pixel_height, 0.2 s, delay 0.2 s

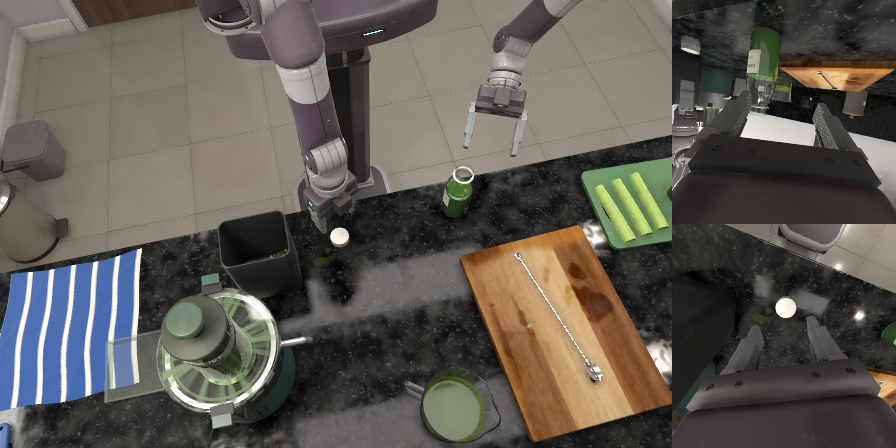R -64 891 477, 0 100 0, 77 0 64, 62. L 270 877 624, -23 45 -86, 96 -2 -27, 88. Camera 1006, -6 89 46, 100 7 0

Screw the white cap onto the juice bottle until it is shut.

R335223071501500500500 L489145129500500500500
